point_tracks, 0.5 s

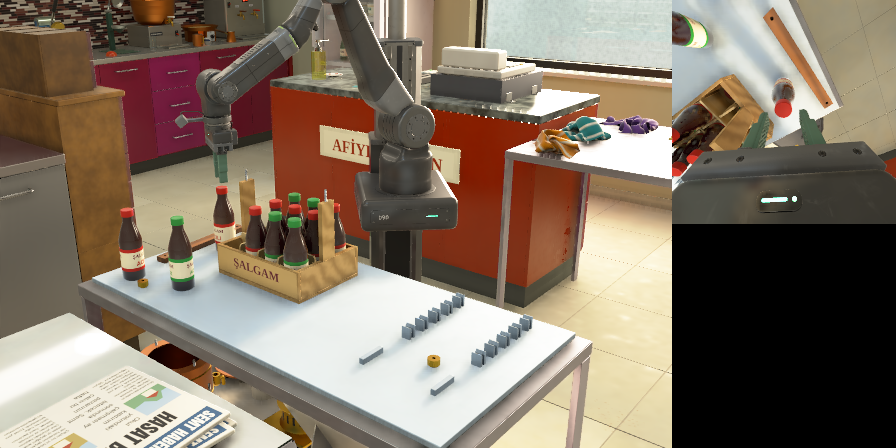R -288 -123 1845, 2 94 34, -35 -31 88, 43. Base. Camera 724, -2 -94 -34
0: (216.7, 127.1, 1.804)
1: (222.9, 177.4, 1.817)
2: (217.6, 170.9, 1.873)
base: (0.000, 0.000, 0.000)

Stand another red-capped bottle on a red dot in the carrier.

0: (216.5, 134.8, 1.809)
1: (222.6, 184.9, 1.822)
2: (217.4, 178.3, 1.878)
